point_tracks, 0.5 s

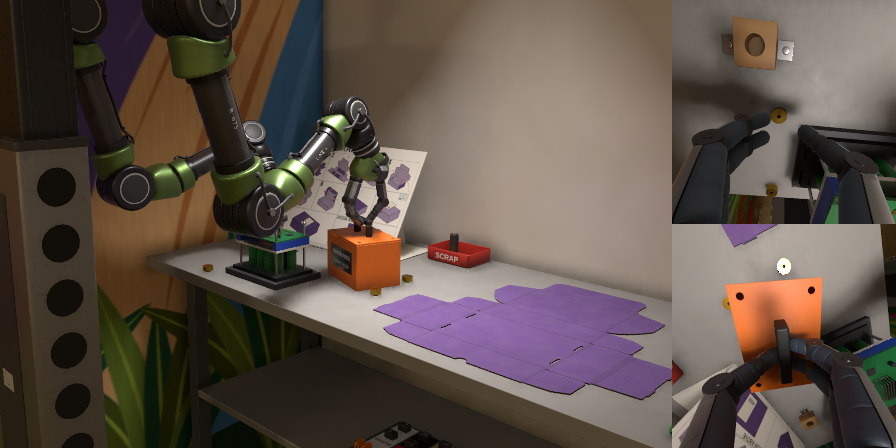R 62 -13 1598, -11 98 17, -90 -2 -44, 8, tips 0 -13 145, 12 13 146, -12 12 147. L -168 18 1787, -1 98 22, 71 17 -69, 30, tips 0 24 145, 12 -23 147, -12 -23 147. Base. Camera 1285, 1 -98 -22
0: (368.9, 164.1, 1.577)
1: (368.3, 217.6, 1.604)
2: (357.1, 217.3, 1.592)
3: (0.000, -0.013, 0.145)
4: (0.012, 0.013, 0.146)
5: (-0.012, 0.012, 0.147)
10: (267.6, 182.7, 1.760)
11: (274.3, 231.9, 1.770)
12: (261.6, 228.4, 1.804)
13: (0.000, 0.024, 0.145)
14: (0.012, -0.023, 0.147)
15: (-0.012, -0.023, 0.147)
base: (0.000, 0.000, 0.000)

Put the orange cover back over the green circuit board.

0: (368.9, 162.9, 1.577)
1: (366.7, 216.3, 1.602)
2: (358.8, 216.1, 1.593)
3: (0.000, 0.004, 0.137)
4: (0.012, -0.001, 0.141)
5: (-0.012, -0.003, 0.140)
10: (267.4, 185.7, 1.761)
11: (274.3, 234.8, 1.771)
12: (261.6, 231.2, 1.805)
14: (0.012, -0.023, 0.146)
